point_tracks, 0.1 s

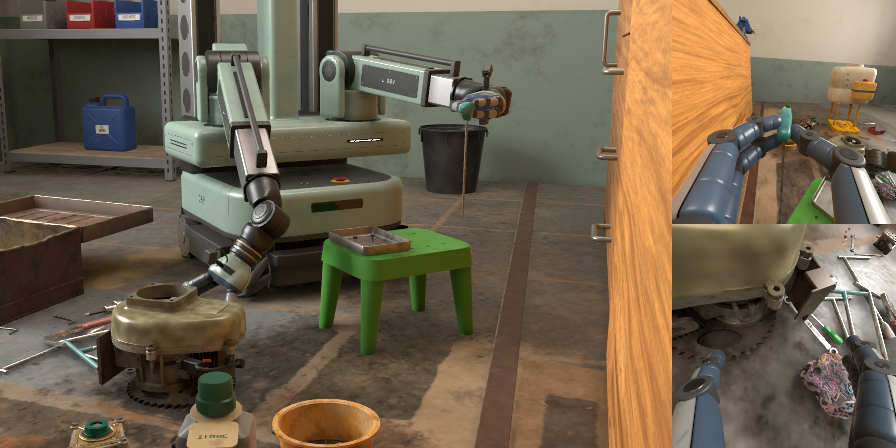R -268 188 1570, -57 80 -17, -70 -38 61, 126, tips 0 -75 146, 12 75 146, -12 74 146. L 270 -230 1632, -38 19 -90, -93 -8 37, 5, tips 0 13 145, 12 -10 145, -12 -8 146. Camera 585, 0 -98 -21
0: (231.7, 270.6, 1.590)
1: (218.0, 339.3, 1.526)
2: (172.2, 305.0, 1.614)
3: (0.000, -0.075, 0.146)
4: (0.012, 0.075, 0.146)
5: (-0.012, 0.074, 0.146)
10: (483.8, 103.3, 1.740)
11: (464.6, 106.9, 1.636)
12: (477.0, 107.2, 1.627)
13: (0.000, 0.013, 0.145)
14: (0.012, -0.010, 0.145)
15: (-0.012, -0.008, 0.146)

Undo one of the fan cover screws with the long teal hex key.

0: (225.6, 282.1, 1.585)
1: (210.8, 351.4, 1.521)
2: (165.6, 315.9, 1.610)
3: (0.000, -0.074, 0.146)
4: (0.012, 0.075, 0.147)
10: (483.8, 103.4, 1.740)
11: (465.8, 106.9, 1.636)
12: (475.7, 107.2, 1.628)
13: (0.000, -0.004, 0.137)
14: (0.012, 0.006, 0.137)
15: (-0.012, 0.007, 0.138)
